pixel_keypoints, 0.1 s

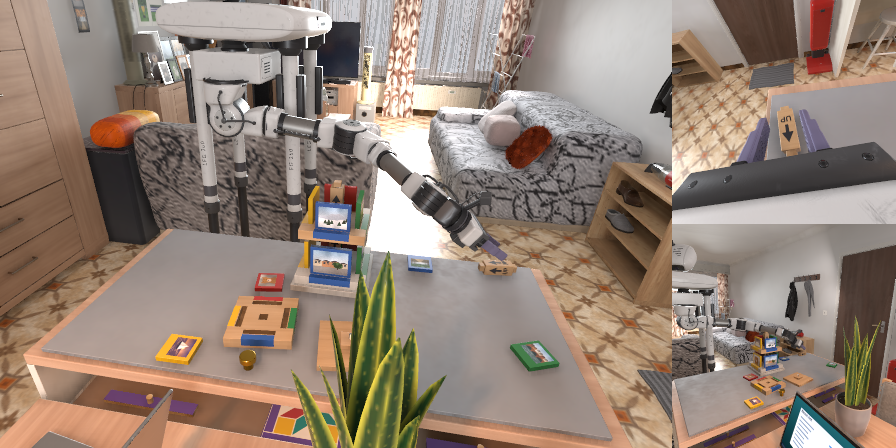R 393 62 982, 80 54 26, -2 46 -89, 43. Base. Camera 568, 3 -89 -46

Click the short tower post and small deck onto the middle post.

R623503505 B500500500
